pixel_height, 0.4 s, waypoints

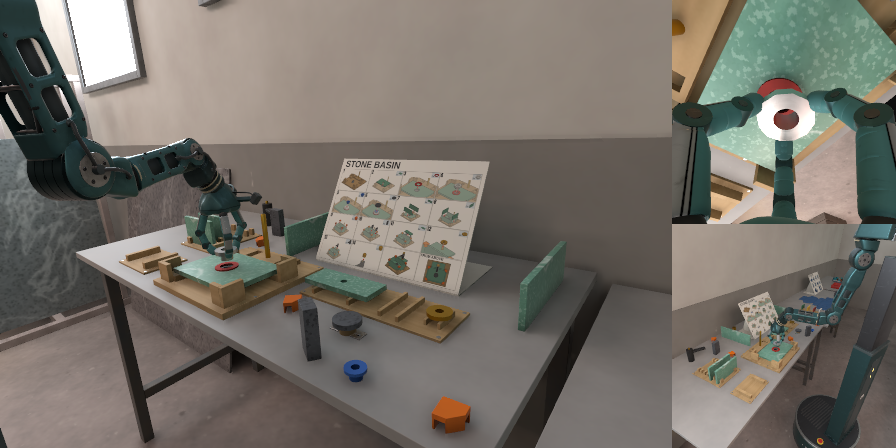R -289 290 908, 0 100 -1, -57 -1 -82, 44, tips 0 -29 152, 28 16 153, -27 15 152. Base. Camera 383, -2 26 96, 100 7 0

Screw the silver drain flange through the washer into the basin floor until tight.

R224251081501499501486t501521492i472484485m527489488 B500500500
